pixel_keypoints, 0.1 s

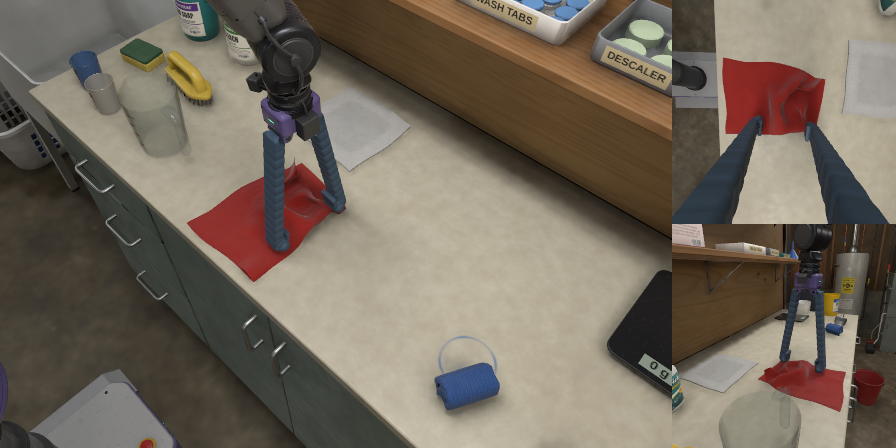R -57 -11 1081, 4 58 82, 76 -54 35, 112. Camera 882, -1 -60 -80

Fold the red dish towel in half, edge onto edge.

R464431503443518502496465502
